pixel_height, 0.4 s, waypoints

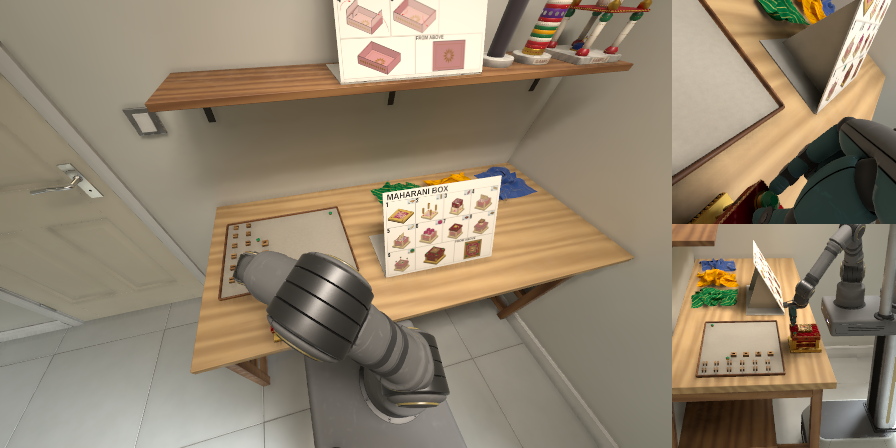R -96 623 310, -1 100 1, 92 1 40, 6, tips 13 26 104, 13 53 105, 6 37 53. Base. Camera 715, 0 75 67, 100 0 0

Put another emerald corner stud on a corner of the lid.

R297275116500487500511t500492500i499507500m500499506 B500500500
